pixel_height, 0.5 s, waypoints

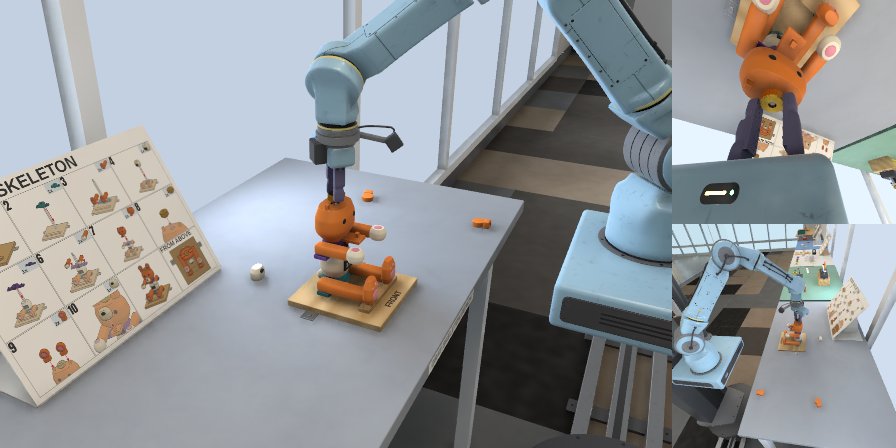R 2 405 941, 0 100 0, 32 0 -95, 24. Camera 599, 0 44 90, 100 0 0

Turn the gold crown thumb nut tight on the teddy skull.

R329191193500624500491
